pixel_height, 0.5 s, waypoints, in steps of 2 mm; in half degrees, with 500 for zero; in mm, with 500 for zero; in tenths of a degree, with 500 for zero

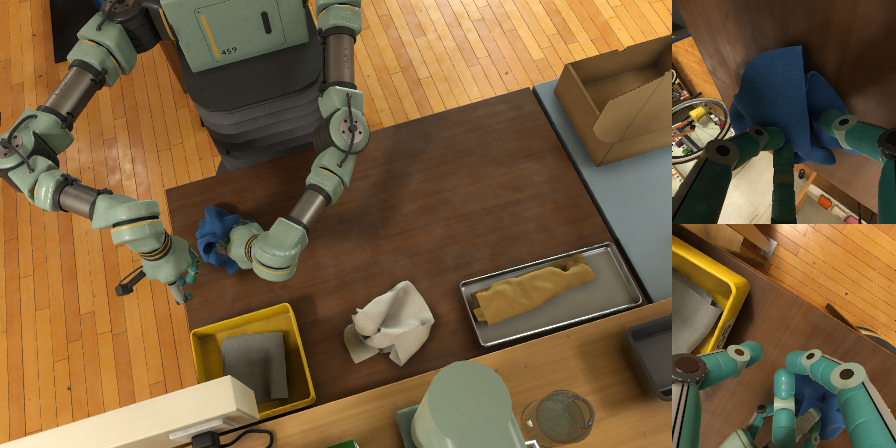R -376 1028 355, 3 100 -9, -27 10 96, 16, tips 0 -28 147, 8 5 147, -9 5 147. L -307 1102 474, -54 71 45, 55 70 -45, 23, tips 0 41 147, 8 -4 147, -7 -5 147. Base. Camera 1953, -7 91 42, 100 7 0

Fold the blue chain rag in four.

R184281462500500500499t500500500i500500500m500500500 L229233426500500500499t500500500i500500500m501500500 B500500500
